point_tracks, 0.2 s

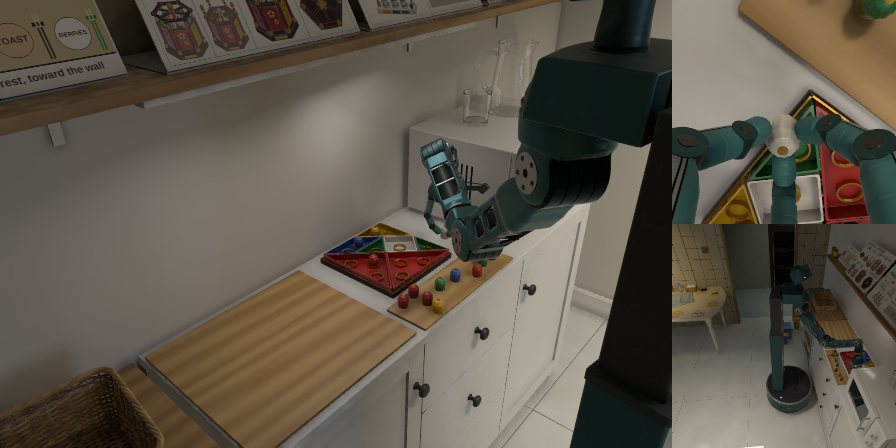R 291 13 1433, 4 88 47, -61 40 -68, 20, tips 0 -19 152, 16 9 153, -16 9 153. Base. Camera 1568, -4 -88 -47
0: (446.9, 186.6, 1.376)
1: (448.0, 224.7, 1.446)
2: (440.8, 230.9, 1.419)
3: (0.000, -0.019, 0.152)
4: (0.016, 0.009, 0.153)
5: (-0.016, 0.009, 0.153)
base: (0.000, 0.000, 0.000)

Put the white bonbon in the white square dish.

0: (425.0, 186.3, 1.383)
1: (424.9, 225.4, 1.449)
2: (421.3, 229.5, 1.430)
3: (0.000, -0.013, 0.150)
4: (0.007, 0.004, 0.148)
5: (-0.007, 0.004, 0.148)
